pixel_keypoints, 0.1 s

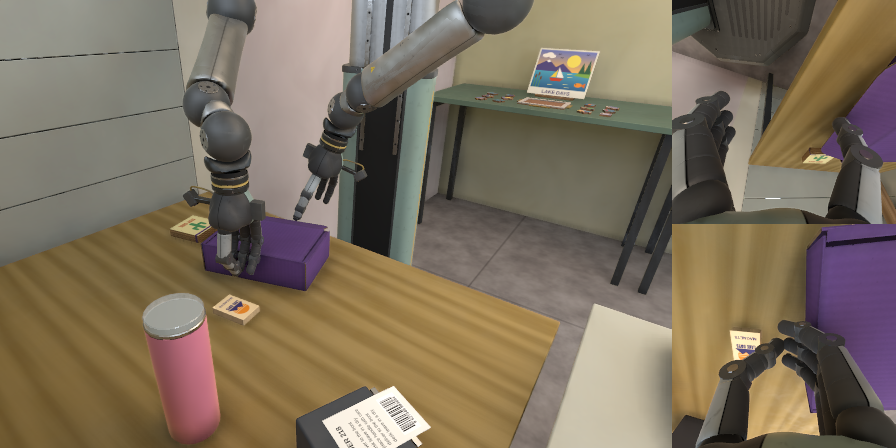R -176 73 761, -2 89 45, 30 -42 86, 0, tips 0 -8 145, 23 3 146, 0 6 147, -23 3 146. L -62 -49 999, -36 81 46, -30 37 -88, 119, tips 0 68 146, 23 -68 147, 0 -68 147, -23 -68 147. Base. Camera 464, 2 -89 -45

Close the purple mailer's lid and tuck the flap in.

R396468500398565497405554503t500503499i500500500m500496498r500500500 L491399507463482503483453509t500500500i500501500m500500500r500500500 B500500500
